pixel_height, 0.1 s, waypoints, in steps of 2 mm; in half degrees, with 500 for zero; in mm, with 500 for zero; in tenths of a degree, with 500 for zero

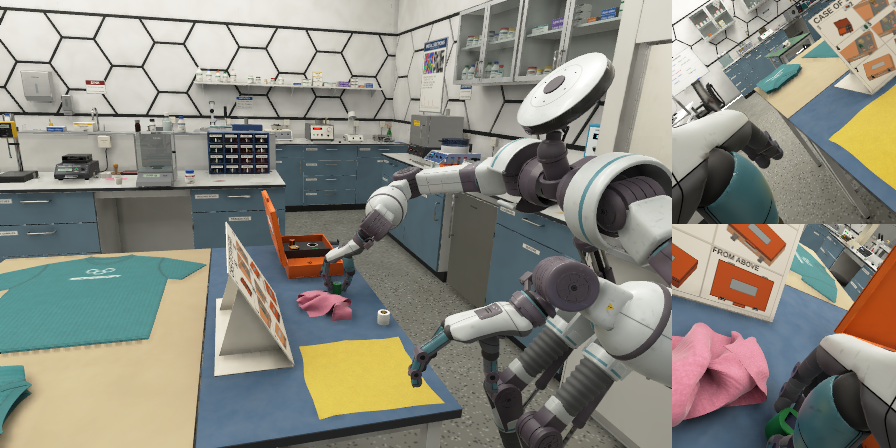R 23 613 1362, -1 100 -1, -96 -1 27, 24, tips 22 36 152, 30 81 154, 6 81 154. L 226 475 667, -18 98 0, 98 18 4, 119, tips 22 14 152, 30 -130 154, 6 -130 154. Base. Camera 1445, 1 28 96, 100 -3 0

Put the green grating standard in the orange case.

R337284416500500500481t503530489i499480493m500491497 L453377485500500500500
